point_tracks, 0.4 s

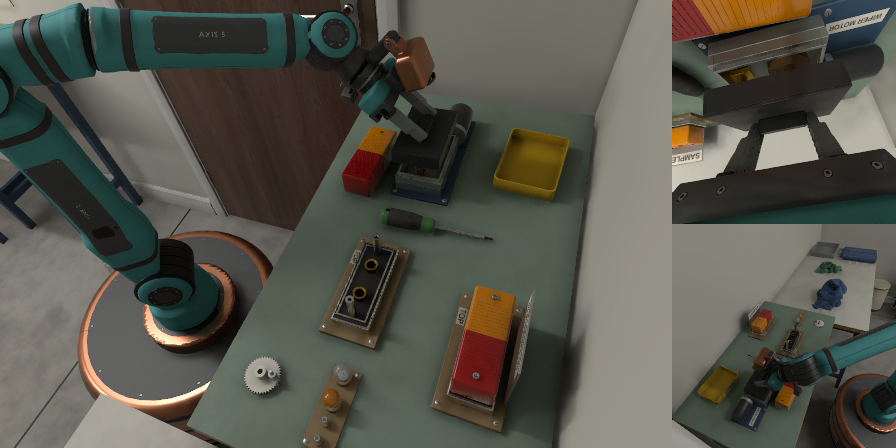R 162 -186 853, 78 57 26, 37 -76 54, 55. Camera 693, -14 -61 -78
0: (373.5, 79.7, 0.823)
1: (417.3, 135.2, 0.833)
2: (428.4, 109.2, 0.874)

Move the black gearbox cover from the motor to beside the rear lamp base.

0: (354.6, 88.4, 0.808)
1: (400.3, 142.9, 0.821)
2: (410.8, 119.5, 0.856)
